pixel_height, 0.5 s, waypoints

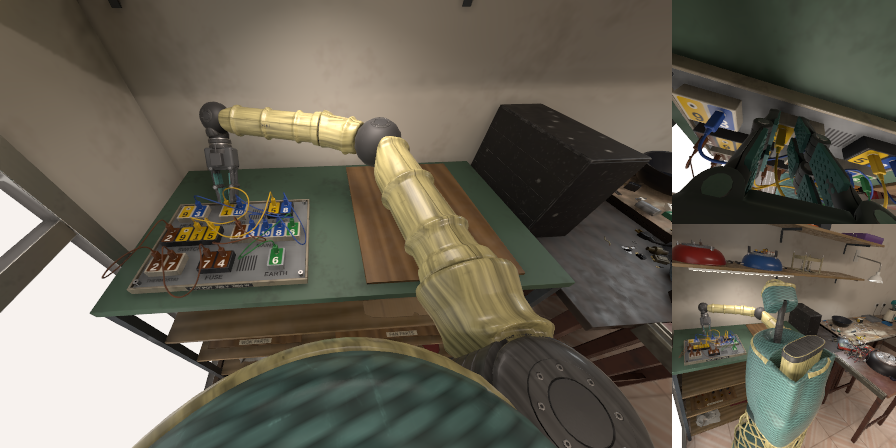R -344 454 559, 4 84 -54, 100 0 7, 22. Base. Head -22 46. Camera 521, 0 72 69, 100 0 0

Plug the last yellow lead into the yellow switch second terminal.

R220161172528500501504 B500500500 E501500
